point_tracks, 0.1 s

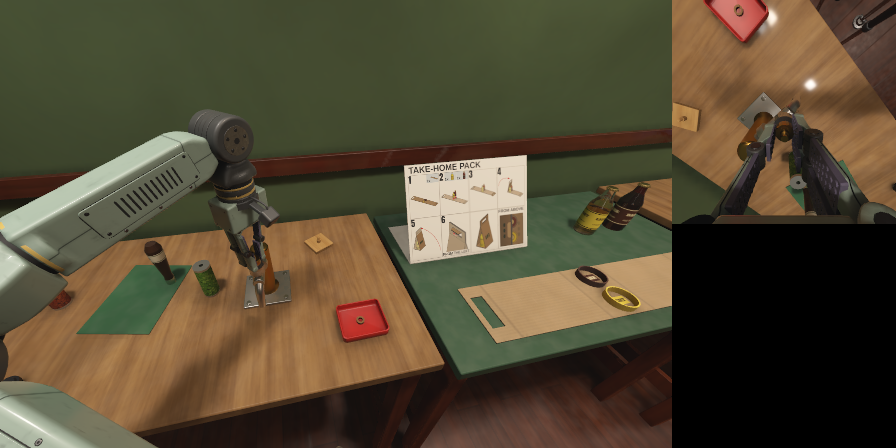R -170 66 531, 0 80 60, -54 50 -67, 20. Base. Camera 1363, 0 -80 -60
0: (239.8, 206.2, 0.459)
1: (259.8, 249.6, 0.545)
2: (244.9, 261.0, 0.517)
base: (0.000, 0.000, 0.000)

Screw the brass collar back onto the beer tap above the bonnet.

0: (240.2, 206.2, 0.459)
1: (262.8, 247.5, 0.550)
2: (242.3, 263.3, 0.512)
